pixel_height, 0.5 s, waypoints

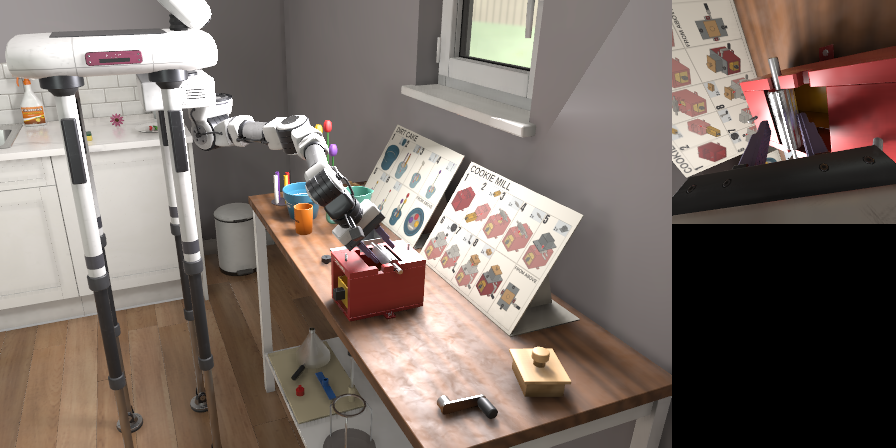R 103 581 1223, 59 78 22, -73 63 -28, 39. Base. Camera 716, 0 39 92, 100 1 0

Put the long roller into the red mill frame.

R376216197488492502488 B500500500
